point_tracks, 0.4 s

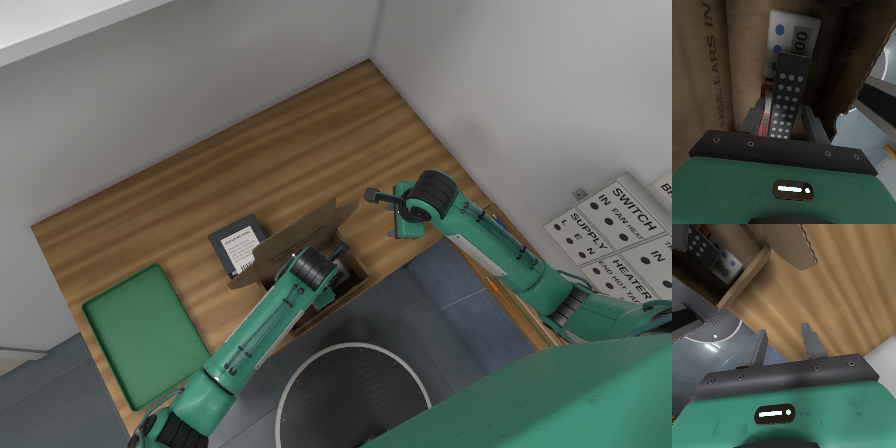R 128 -8 904, -19 20 96, -2 -98 20, 50. L -61 162 955, -8 35 93, 58 77 -24, 54. Camera 1839, 8 -35 -93
0: (411.6, 206.8, 0.788)
1: (392.4, 234.7, 0.897)
2: (390.8, 204.5, 0.911)
10: (311.0, 279.7, 0.843)
11: (318.5, 303.5, 0.946)
12: (300.9, 278.3, 0.964)

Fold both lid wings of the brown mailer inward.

0: (411.6, 206.7, 0.788)
1: (392.5, 234.7, 0.897)
2: (390.9, 204.5, 0.910)
10: (311.3, 274.5, 0.797)
11: (319.2, 300.1, 0.900)
12: (300.7, 273.7, 0.918)
